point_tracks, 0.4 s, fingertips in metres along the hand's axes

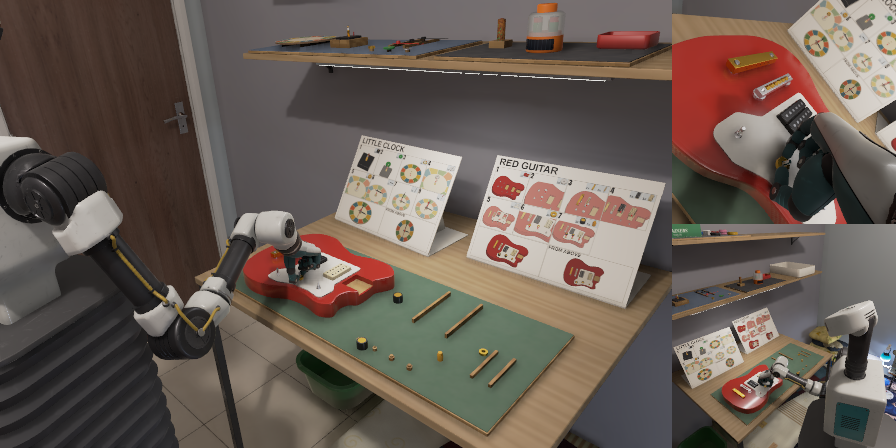R -91 143 1327, 7 91 40, 42 -39 82, 4, tips 18 33 106, 18 60 108, 7 44 64, -10 41 57, -21 41 52. Base. Camera 1504, -8 -91 -41
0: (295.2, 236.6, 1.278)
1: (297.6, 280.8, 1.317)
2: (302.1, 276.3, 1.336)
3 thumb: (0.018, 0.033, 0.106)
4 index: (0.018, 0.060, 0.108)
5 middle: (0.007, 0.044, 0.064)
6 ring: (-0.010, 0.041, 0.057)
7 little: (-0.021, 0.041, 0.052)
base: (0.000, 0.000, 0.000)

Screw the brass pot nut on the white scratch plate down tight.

0: (294.8, 237.4, 1.278)
1: (295.7, 280.0, 1.325)
2: (303.4, 278.7, 1.328)
3 thumb: (0.018, 0.042, 0.102)
4 index: (0.020, 0.051, 0.103)
5 middle: (0.007, 0.045, 0.062)
6 ring: (-0.011, 0.042, 0.057)
